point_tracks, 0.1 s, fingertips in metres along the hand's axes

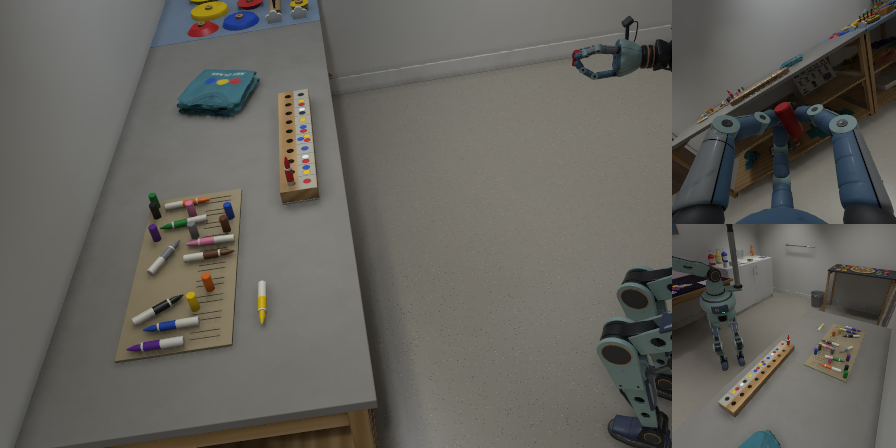R 638 -432 1690, -97 -1 23, 21 29 93, 15, tips 0 -15 144, 19 11 147, -10 1 142. Base. Camera 1720, -13 -76 -64
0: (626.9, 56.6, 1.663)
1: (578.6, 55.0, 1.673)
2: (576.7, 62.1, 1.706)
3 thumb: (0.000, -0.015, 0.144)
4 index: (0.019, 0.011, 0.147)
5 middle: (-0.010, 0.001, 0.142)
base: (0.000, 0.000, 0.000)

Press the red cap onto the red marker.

0: (627.9, 48.9, 1.650)
1: (578.9, 48.9, 1.667)
2: (577.8, 53.2, 1.686)
3 thumb: (0.000, -0.013, 0.142)
4 index: (0.006, 0.003, 0.140)
5 middle: (-0.004, 0.003, 0.141)
